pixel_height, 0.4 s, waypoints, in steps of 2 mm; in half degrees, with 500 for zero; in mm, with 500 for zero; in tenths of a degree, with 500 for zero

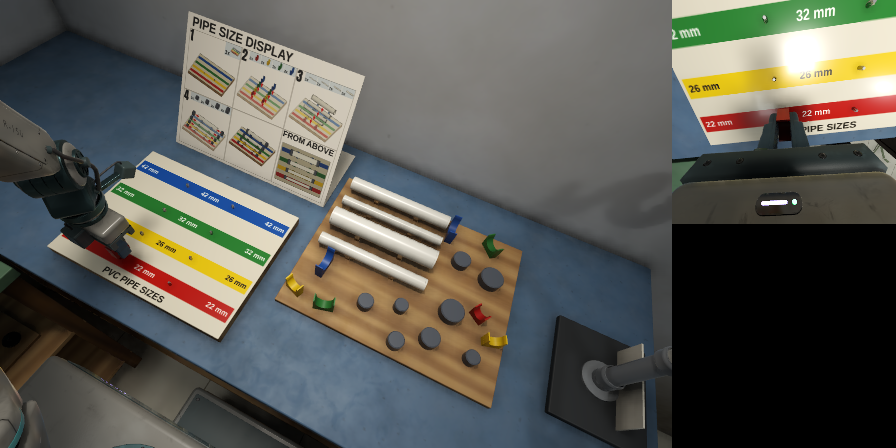R -355 631 336, 1 100 0, 89 -1 -46, 16. Base. Camera 1493, 8 83 55, 100 -9 0

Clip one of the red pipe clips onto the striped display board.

R112247431500496501484 B500500500
